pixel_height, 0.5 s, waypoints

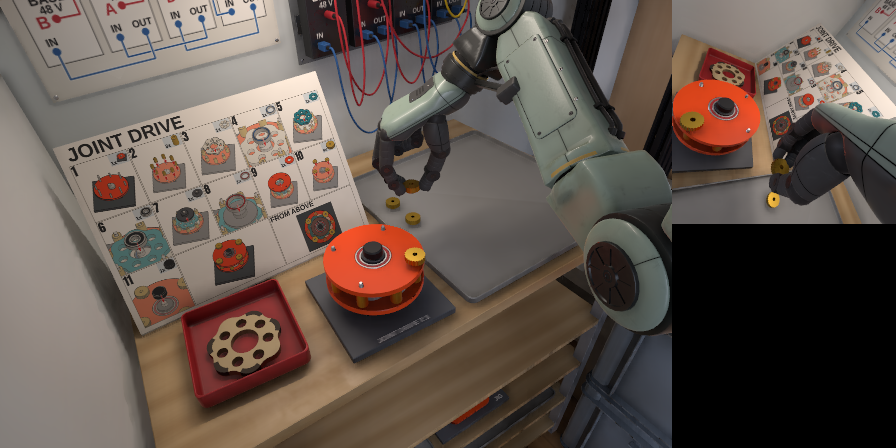R 78 372 564, 0 100 1, -99 0 14, 19, tips 20 36 148, 31 74 150, 9 75 150, -13 51 67. Base. Camera 504, -7 62 78, 99 11 0

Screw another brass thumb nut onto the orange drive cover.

R384206131499466500485t501512497i499494498m499495498r500500500 B500500500
